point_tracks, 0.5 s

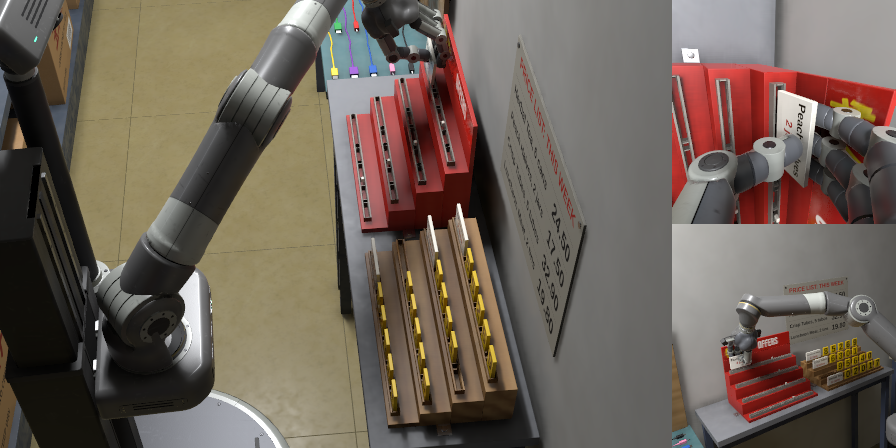R 173 -334 2001, 53 54 65, 84 -41 -35, 0, tips 0 5 165, 30 30 178, 0 27 181, -30 31 178. Camera 1448, -2 -68 -73
0: (391.7, 15.4, 1.923)
1: (417.1, 58.5, 2.004)
2: (425.8, 53.8, 1.997)
3: (0.000, 0.005, 0.165)
4: (0.030, 0.030, 0.178)
5: (0.000, 0.027, 0.181)
6: (-0.030, 0.031, 0.178)

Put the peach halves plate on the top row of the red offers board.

0: (390.8, 19.4, 1.930)
1: (417.4, 61.3, 2.010)
2: (425.9, 56.4, 2.003)
3: (0.000, 0.006, 0.165)
4: (0.030, 0.031, 0.178)
5: (0.000, 0.024, 0.181)
